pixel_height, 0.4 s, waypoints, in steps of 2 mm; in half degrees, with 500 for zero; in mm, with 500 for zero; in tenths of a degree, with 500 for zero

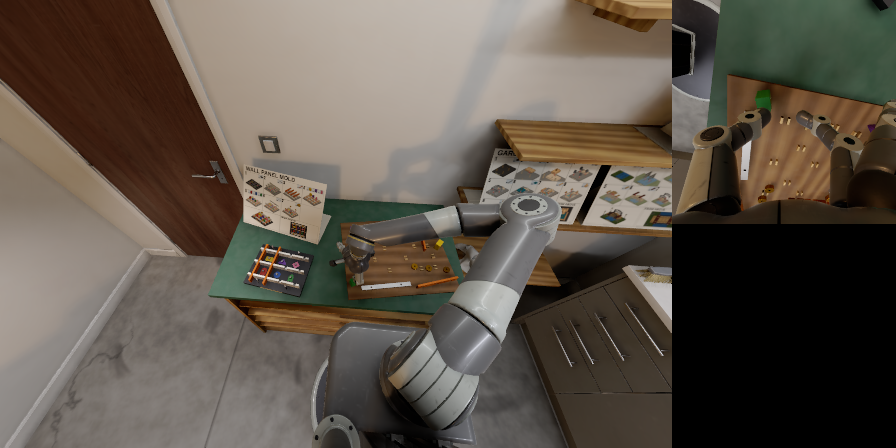R 71 847 409, -3 99 10, -25 -10 96, 34, tips 0 -30 175, 30 125 157, 0 27 178, -30 125 157. Base. Camera 1792, 0 79 61, 100 0 0

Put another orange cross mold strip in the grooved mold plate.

R389272472500505499499t500500500i500500500m500500500r500500500 B500500500
